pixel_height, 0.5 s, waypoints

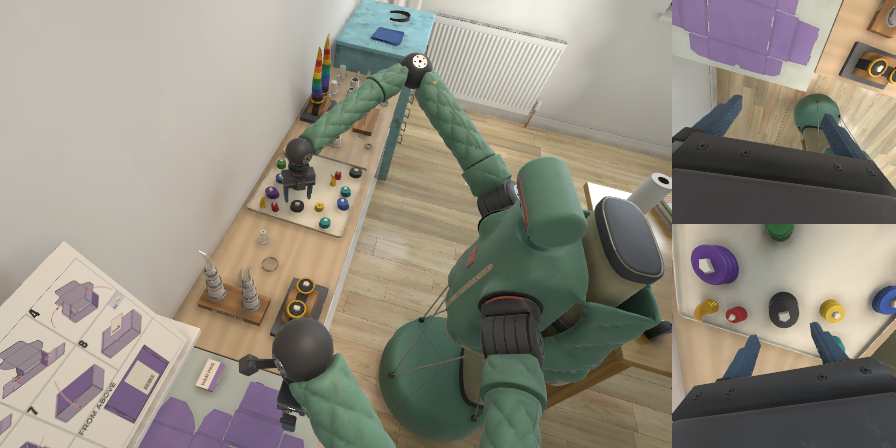R -36 1018 954, 0 100 0, 96 0 28, 71. L 7 753 212, 0 100 0, 23 0 97, 110. Base. Camera 1102, 8 77 63, 100 -10 0

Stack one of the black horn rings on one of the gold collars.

R297197063500501500500 L298391348500500500500 B500500500
